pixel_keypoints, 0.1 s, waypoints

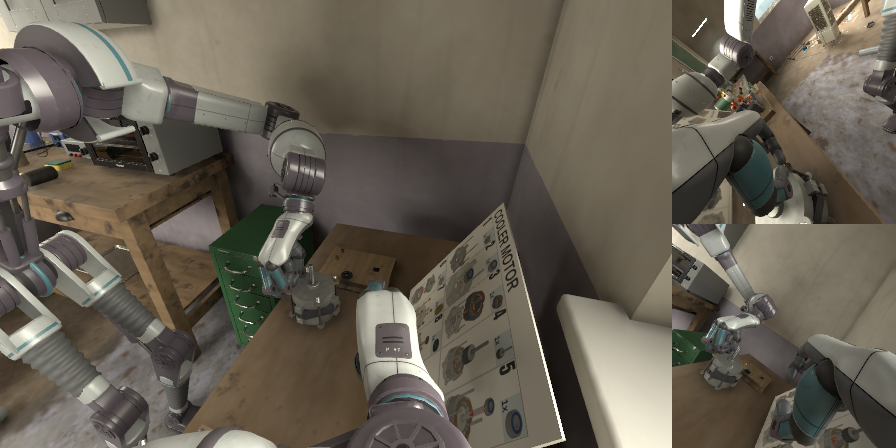R 61 163 438, 11 42 90, 7 -91 42, 19, tips 24 31 133, 25 86 135, 8 54 93. L -97 143 665, 21 88 42, 48 -47 74, 0, tips 24 -46 133, 27 -70 135, 9 -56 79. Base. Camera 535, -4 -86 -51

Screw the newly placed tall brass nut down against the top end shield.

R543653503541690502541647502t500499500i500500500m500501500 L442525507460594498452602503t500496498i501504498m500500500 B501500500
